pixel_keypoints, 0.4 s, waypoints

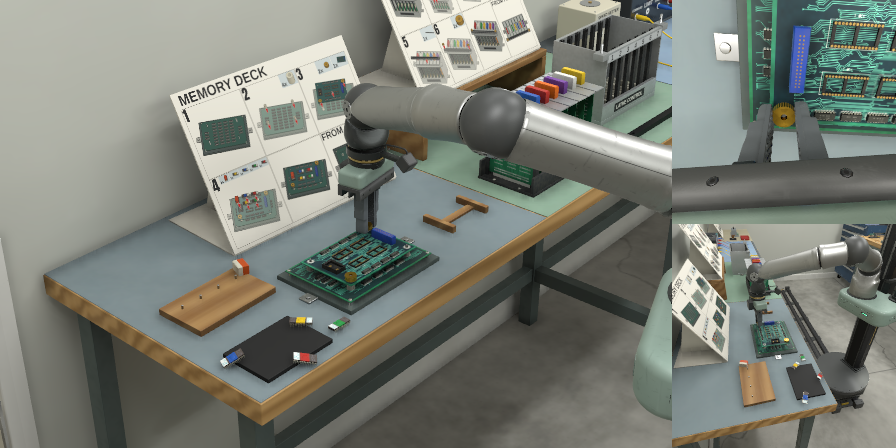R 54 -2 1983, 1 87 48, -56 41 -72, 18. Base. Camera 1004, -2 -88 -48

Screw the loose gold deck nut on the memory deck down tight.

R529406500537488503521506497 B500500500
